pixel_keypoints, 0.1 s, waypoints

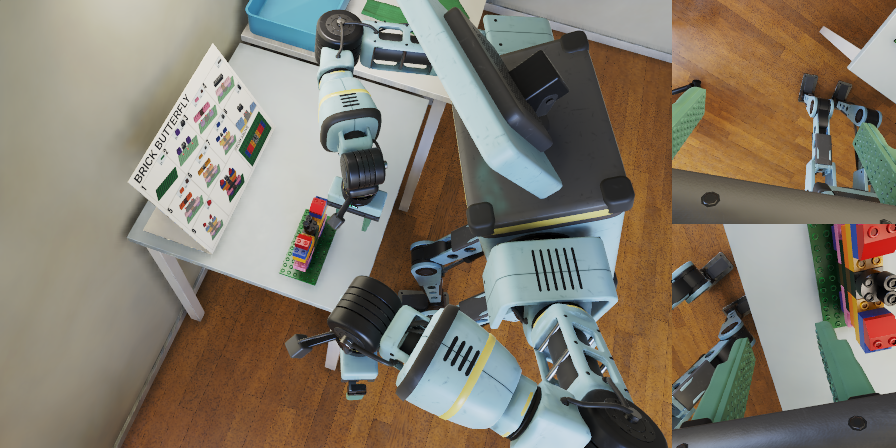R 37 -7 1193, -6 46 89, -94 -31 10, 46. L 25 201 849, -5 45 89, -3 -90 44, 110. Base. Camera 2023, 5 -45 -89

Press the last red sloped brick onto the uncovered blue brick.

R524452499533500500504486500 L521662501513632501517758501 B500500500
